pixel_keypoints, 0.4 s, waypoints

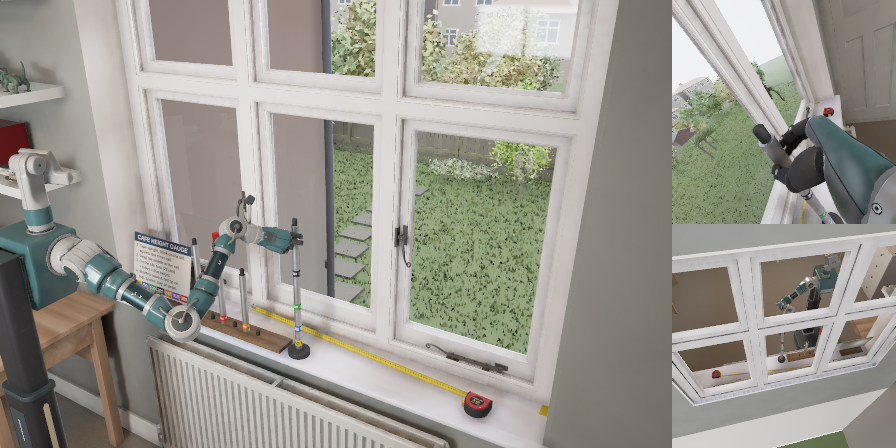R -138 48 1887, 45 14 88, 86 19 -47, 19, tips 16 31 124, 24 65 125, 6 65 125, -10 43 56, -22 42 51. Base. Camera 1233, -1 -92 -39

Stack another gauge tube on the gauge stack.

R438513500452518502463523499t500497501i500502500m500502500r500500500l500500500 B500500500
